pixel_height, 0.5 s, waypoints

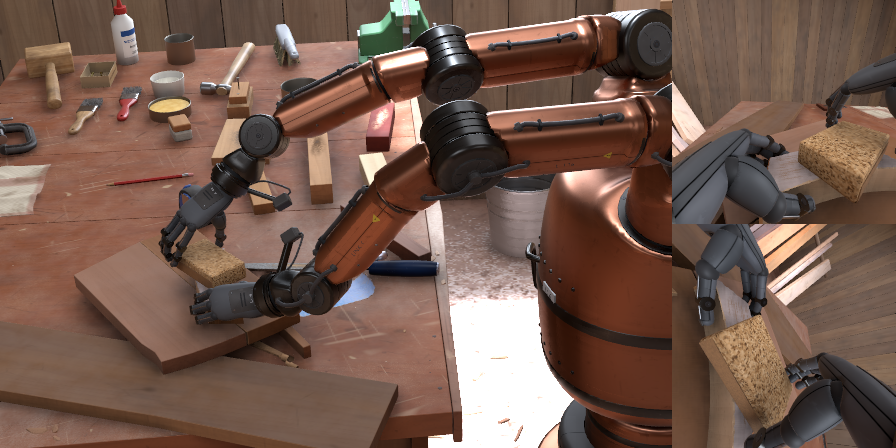R -274 880 1546, -26 94 20, -76 -8 -65, 76, tips 13 -5 104, 18 84 106, 4 84 106, -11 84 102. L -234 915 1446, -35 59 73, 93 11 35, 45, tips 13 -9 105, 18 -66 105, 4 -65 105, -11 -64 102. Camera 985, -3 48 88, 100 6 0

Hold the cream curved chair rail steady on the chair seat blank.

R198216170500500500499t500500500i500500500m500500500r500499500 L219298079500500499529t500513499i500485500m500485500r500484500
